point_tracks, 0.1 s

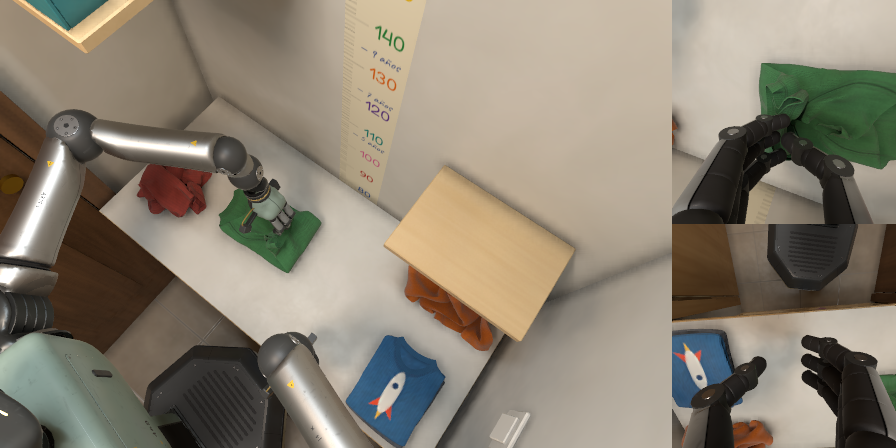R -80 312 975, -1 36 93, -79 -57 21, 39, tips 0 -29 145, 23 28 147, 0 28 147, -23 28 146. L -149 -4 1126, 20 46 86, -82 -40 40, 0, tips 0 6 143, 23 -3 144, 0 -11 147, -23 -3 144. Base. Camera 1176, 1 -35 -94
0: (296.0, 357.3, 0.863)
1: (310.1, 369.1, 0.969)
2: (289.8, 352.4, 0.982)
3: (0.000, -0.029, 0.145)
4: (0.023, 0.028, 0.147)
5: (0.000, 0.028, 0.147)
6: (-0.023, 0.028, 0.146)
10: (262.4, 197.9, 1.023)
11: (275.2, 219.9, 1.131)
12: (281.1, 222.9, 1.122)
13: (0.000, 0.006, 0.143)
14: (0.023, -0.003, 0.144)
15: (0.000, -0.011, 0.147)
16: (-0.023, -0.003, 0.144)
base: (0.000, 0.000, 0.000)

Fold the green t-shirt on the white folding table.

0: (296.1, 357.3, 0.863)
1: (310.2, 369.0, 0.969)
2: (289.8, 352.3, 0.981)
3: (0.000, -0.030, 0.145)
5: (0.000, 0.027, 0.147)
6: (-0.023, 0.027, 0.146)
10: (252.4, 192.3, 1.031)
11: (266.4, 215.0, 1.138)
12: (272.2, 218.0, 1.130)
13: (0.000, -0.001, 0.139)
15: (0.000, -0.002, 0.144)
